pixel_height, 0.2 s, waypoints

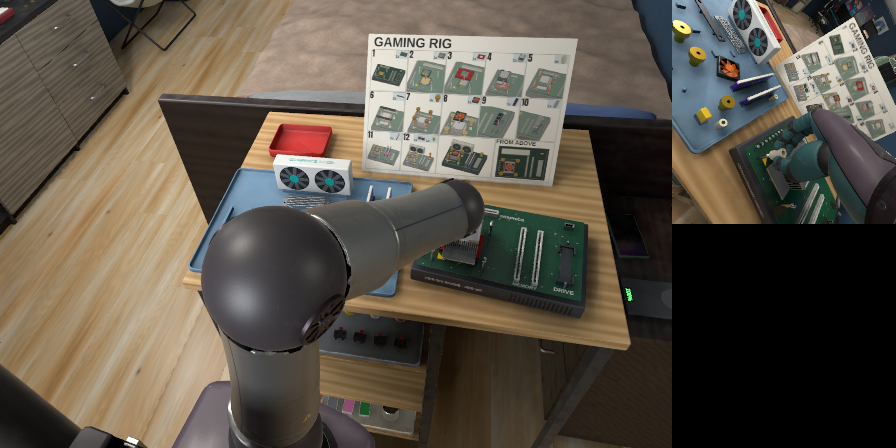R 117 663 565, 19 98 7, -17 -4 98, 6, tips 15 38 124, 24 58 125, 6 58 125, -10 42 57, -22 41 52. Base. Camera 774, -6 73 68, 100 8 0

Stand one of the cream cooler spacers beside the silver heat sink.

R433239105500500500494t501506498i500498499m500496498r500500500l500500500 B500500500
